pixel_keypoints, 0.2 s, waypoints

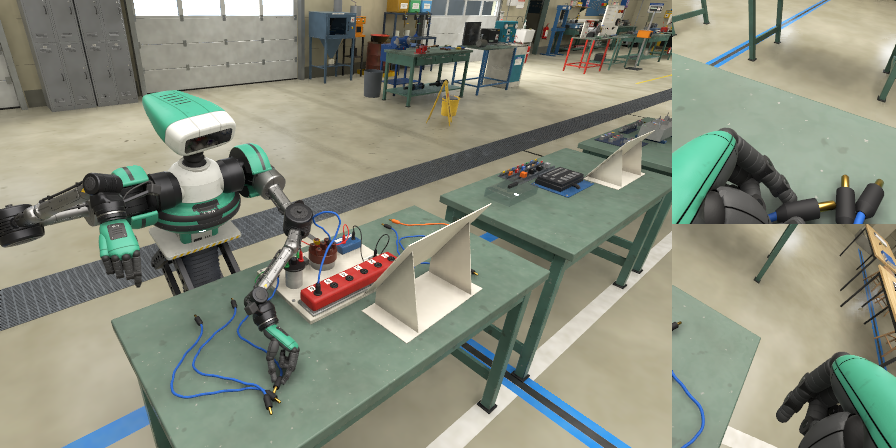R -462 123 979, -2 88 48, 52 42 -74, 16, tips 15 25 124, 16 68 125, 6 44 74, -10 40 66, -21 39 60. L -150 408 1123, -14 97 -20, -99 -13 10, 2, tips 16 -34 124, 17 -59 126, 6 -44 68, -10 -40 61, -21 -39 55. Base. Camera 917, 4 -88 -48

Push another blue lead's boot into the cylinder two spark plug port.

R289511500299574497302583502t500500500i500500500m500500500r500500500l500500500 L450659500440728500446729500t501480492i502522491m500500497r500499497l500500499 B500500500
